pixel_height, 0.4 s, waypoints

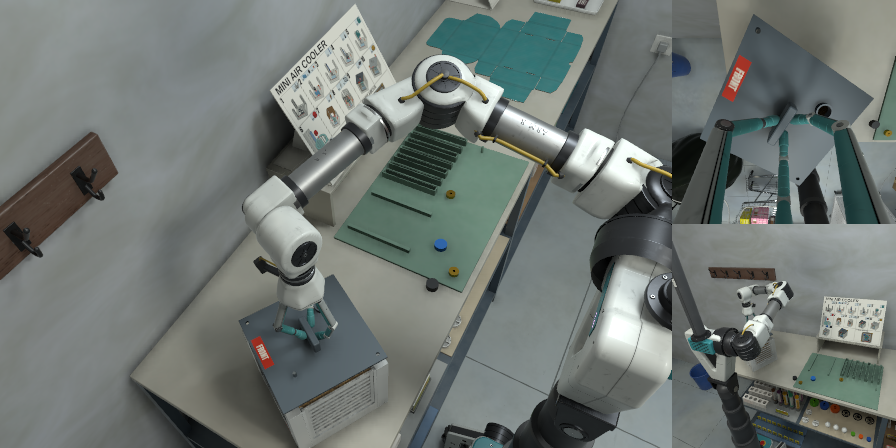R -117 951 508, 0 100 0, 87 0 49, 17, tips 0 -14 200, 13 8 200, -14 7 200. Base. Camera 1217, -5 78 63, 100 7 0

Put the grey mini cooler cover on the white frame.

R311332252500499499485t500515495i496489497m504490497 B500500500
